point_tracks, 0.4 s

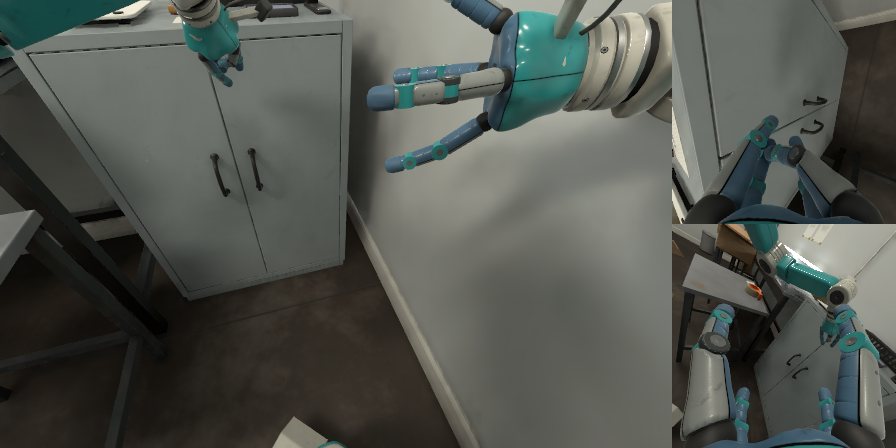R 52 -122 245, -95 -6 30, 29 -52 80, 126, tips 0 -73 123, 72 0 123, 0 72 123, -72 0 123. L -195 -287 525, -2 14 99, 87 49 -5, 0, tips 0 -19 111, 18 0 131, 0 -23 130, -18 0 130. Camera 967, 0 -71 -70
0: (559.3, 68.6, 0.208)
1: (382.5, 97.5, 0.186)
2: (402.8, 75.2, 0.303)
3: (0.000, -0.073, 0.123)
4: (0.072, 0.000, 0.123)
5: (0.000, 0.072, 0.123)
6: (-0.072, 0.000, 0.123)
10: (201.7, 13.3, 0.406)
11: (235.3, 72.0, 0.525)
12: (226.2, 67.1, 0.526)
13: (0.000, -0.019, 0.111)
14: (0.018, 0.000, 0.131)
15: (0.000, -0.023, 0.130)
16: (-0.018, 0.000, 0.130)

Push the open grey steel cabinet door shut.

0: (558.7, 69.1, 0.209)
1: (382.0, 98.1, 0.186)
2: (402.5, 75.5, 0.303)
10: (188.5, 35.0, 0.363)
11: (228.5, 93.9, 0.481)
12: (218.6, 88.5, 0.482)
13: (0.000, -0.021, 0.109)
14: (0.018, 0.000, 0.130)
15: (0.000, -0.021, 0.130)
